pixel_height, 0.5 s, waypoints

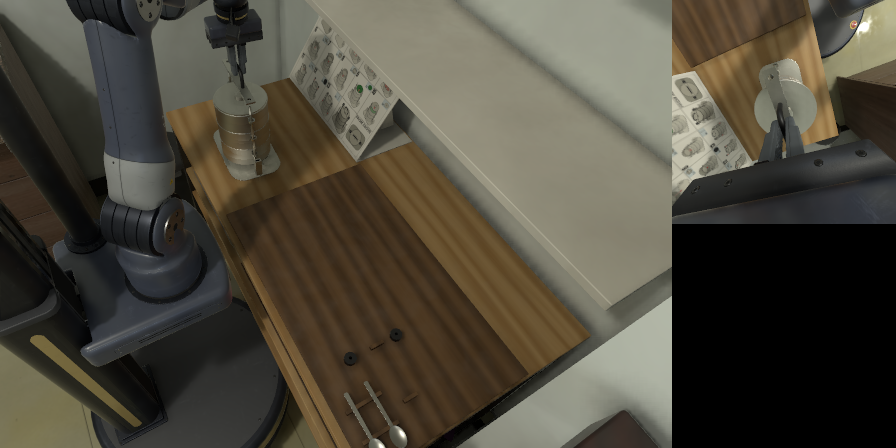R -180 635 899, -1 100 0, -90 -1 -44, 8. Base. Camera 907, 5 80 59, 100 -7 0

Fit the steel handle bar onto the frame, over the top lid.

R237070264501500500492 B500500500
